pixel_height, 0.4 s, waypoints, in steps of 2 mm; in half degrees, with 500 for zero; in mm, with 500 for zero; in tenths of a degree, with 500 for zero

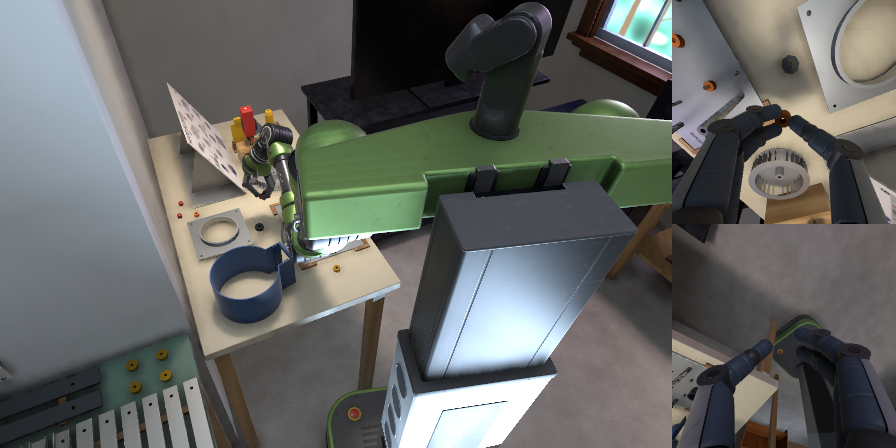R 337 927 1003, 0 100 0, 90 0 -44, 24, tips 0 -21 146, 12 20 147, -12 20 147. L -240 955 1085, 0 100 1, -100 0 10, 7, tips 0 14 145, 12 -11 146, -12 -9 146. Base. Camera 1867, 0 71 70, 100 -1 0

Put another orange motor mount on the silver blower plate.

R443204470500500500499t500500500i500500500m500500500 L287178484499500500493t500492497i500507497m500506498 B500500500
